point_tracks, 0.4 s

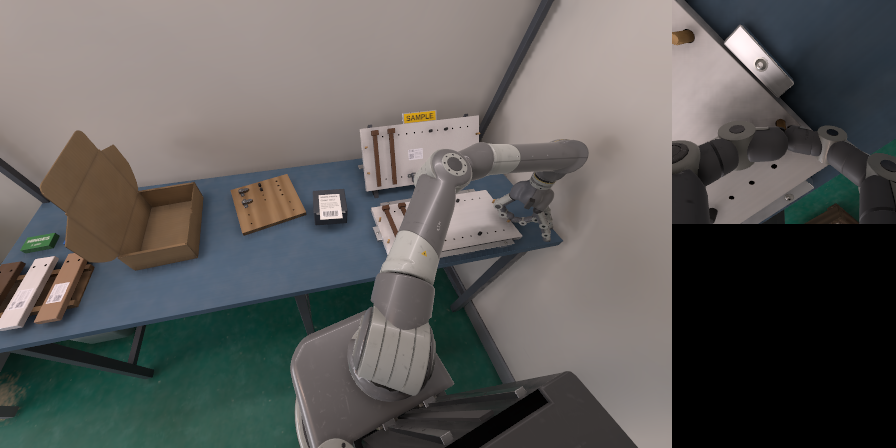R 632 -16 913, 4 62 79, 83 42 -36, 0, tips 0 -9 152, 30 117 164, 0 9 160, -30 116 164. Base. Head -23 53. Camera 747, 0 -61 -79
0: (528.7, 195.2, 0.819)
1: (506.8, 217.4, 0.917)
2: (512.8, 219.7, 0.909)
3: (0.000, -0.009, 0.152)
4: (0.030, 0.117, 0.164)
5: (0.000, 0.009, 0.160)
6: (-0.030, 0.116, 0.164)
base: (0.000, 0.000, 0.000)
head: (-0.398, 0.919)

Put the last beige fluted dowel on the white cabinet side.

0: (529.2, 191.8, 0.798)
1: (507.3, 213.9, 0.899)
2: (513.5, 216.0, 0.892)
3: (0.000, -0.010, 0.156)
4: (0.030, 0.118, 0.163)
5: (0.000, 0.003, 0.156)
6: (-0.030, 0.118, 0.163)
base: (0.000, 0.000, -0.001)
head: (-0.396, 0.919)
